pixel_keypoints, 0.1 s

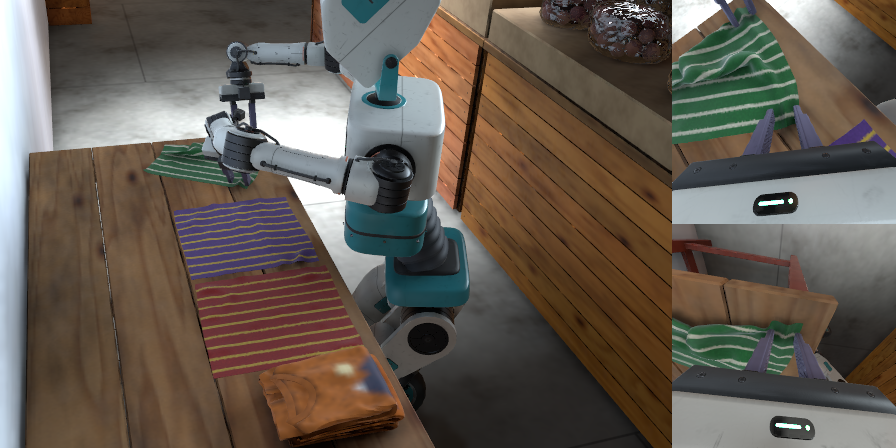R -273 -255 2344, 5 97 23, 95 -12 29, 37. L -266 -124 2134, 7 45 89, 97 18 -17, 36. Base. Camera 1864, 6 -84 -53

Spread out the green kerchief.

R406315501401376502417374500 L394399502411436502394432501
